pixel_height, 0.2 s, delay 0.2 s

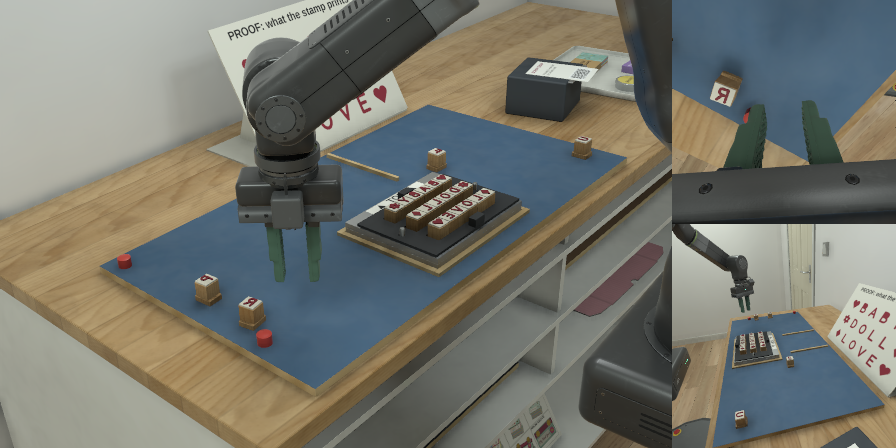R -64 512 821, 1 100 1, 100 -1 -5, 28. Camera 604, -2 48 87, 100 4 0

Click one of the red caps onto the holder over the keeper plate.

R258289086499518501500
